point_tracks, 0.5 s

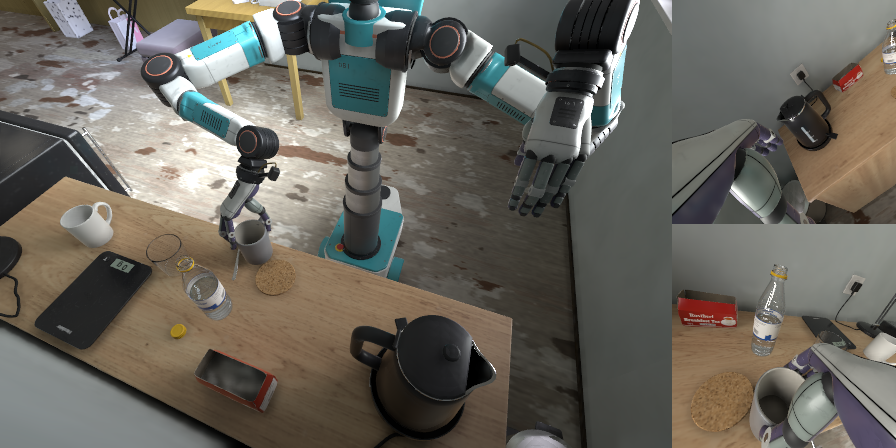R -206 26 772, 25 78 57, -85 46 -26, 74, tips 14 6 123, 21 97 121, 4 92 123, -12 92 120, -28 92 103. L 297 -69 514, 4 62 78, 36 -74 57, 93, tips 15 10 122, 21 -103 119, 4 -105 123, -13 -106 119, -28 -101 98. Camera 1501, -4 -62 -78
0: (228.5, 192.5, 0.704)
1: (267.6, 224.8, 0.785)
2: (232.3, 243.0, 0.760)
3: (0.014, 0.006, 0.123)
4: (0.021, 0.097, 0.121)
5: (0.004, 0.092, 0.123)
6: (-0.012, 0.092, 0.120)
7: (-0.028, 0.092, 0.103)
10: (555.9, 114.4, 0.420)
11: (519.5, 158.3, 0.546)
12: (516.8, 204.8, 0.482)
13: (0.015, 0.010, 0.122)
14: (0.021, -0.103, 0.119)
15: (0.004, -0.105, 0.123)
16: (-0.013, -0.106, 0.119)
17: (-0.028, -0.101, 0.098)

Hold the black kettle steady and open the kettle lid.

0: (234.2, 199.9, 0.689)
1: (270.8, 233.5, 0.768)
2: (240.5, 249.3, 0.747)
3: (0.016, 0.039, 0.117)
4: (0.020, 0.085, 0.123)
5: (0.004, 0.077, 0.122)
7: (-0.028, 0.092, 0.104)
10: (556.1, 114.4, 0.420)
11: (519.6, 158.4, 0.546)
12: (516.9, 204.8, 0.482)
